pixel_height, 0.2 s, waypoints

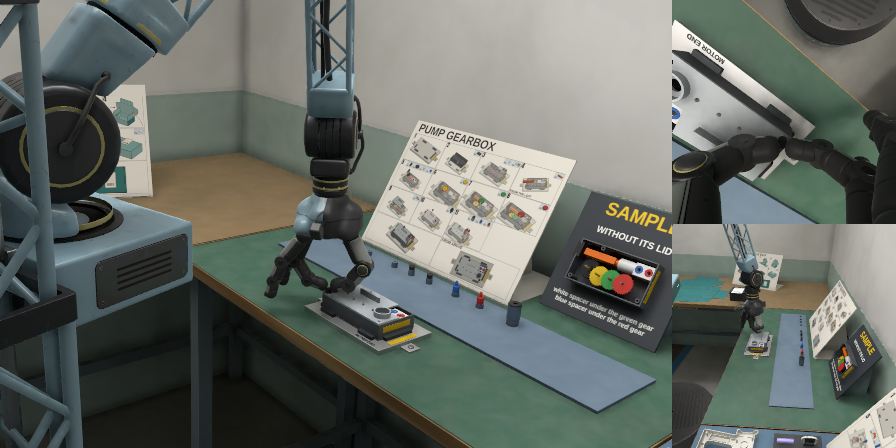R 15 531 1225, 3 100 0, -96 3 28, 4, tips 0 -16 157, 30 95 176, 0 11 160, -30 96 176. Camera 579, 2 32 95, 100 -5 0

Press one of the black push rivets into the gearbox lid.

R327288047500500500502t500499500i500501500m500501500r500501500
